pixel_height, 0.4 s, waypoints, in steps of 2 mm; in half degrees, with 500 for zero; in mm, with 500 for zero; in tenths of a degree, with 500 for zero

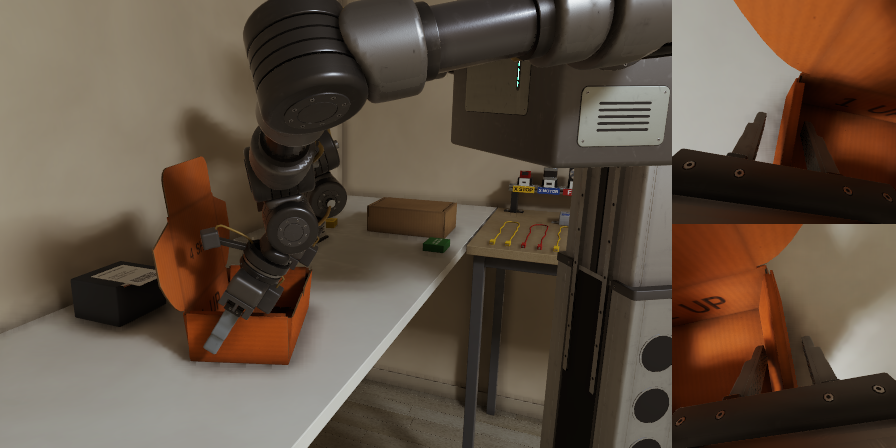R -128 351 951, -50 87 4, 7 0 100, 44. L -175 347 732, -53 85 5, 9 0 100, 44. Base. Camera 1191, 0 23 97, 100 0 0

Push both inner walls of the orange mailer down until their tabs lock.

R268286420500500500499 L219333423500500502500 B500500500
